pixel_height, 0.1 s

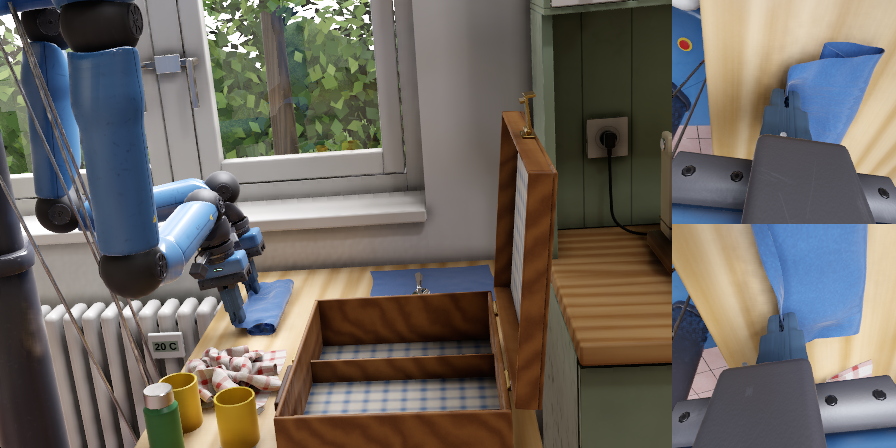R -252 629 1557, 17 99 -2, 98 -17 -11, 2. L -239 635 1725, 17 99 -2, 98 -17 -11, 2. Base. Camera 659, -3 28 96, 100 10 0

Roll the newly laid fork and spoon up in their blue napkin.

R236318025500500503502 L251288021500500502501 B500500500
